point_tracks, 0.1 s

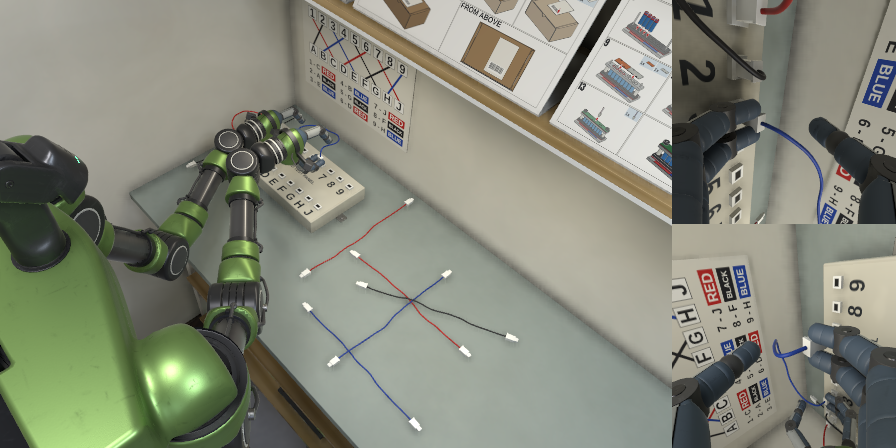R -35 -182 1495, 62 -2 78, -45 81 38, 38, tips 0 -28 145, 12 27 146, -12 27 147. L -111 -264 1705, 60 -4 80, 41 -85 -35, 39, tips 0 29 145, 12 -27 146, -12 -27 146. Base. Camera 1218, 0 -65 -76
0: (287.5, 145.3, 1.402)
1: (326.1, 139.1, 1.484)
2: (315.7, 159.3, 1.506)
3: (0.000, -0.028, 0.145)
4: (0.012, 0.027, 0.146)
5: (-0.012, 0.027, 0.147)
10: (265.8, 125.2, 1.609)
11: (299.3, 119.5, 1.695)
12: (291.3, 138.3, 1.715)
13: (0.000, 0.029, 0.145)
14: (0.012, -0.027, 0.146)
15: (-0.012, -0.027, 0.146)
base: (0.000, 0.000, 0.000)

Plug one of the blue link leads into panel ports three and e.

0: (287.5, 145.3, 1.402)
1: (326.2, 139.0, 1.485)
2: (315.7, 159.3, 1.507)
3: (0.000, -0.028, 0.146)
4: (0.012, 0.026, 0.146)
5: (-0.012, 0.028, 0.147)
10: (265.8, 126.0, 1.611)
11: (299.3, 120.1, 1.697)
12: (291.1, 139.3, 1.718)
13: (0.000, 0.029, 0.146)
14: (0.012, -0.029, 0.147)
15: (-0.012, -0.026, 0.146)
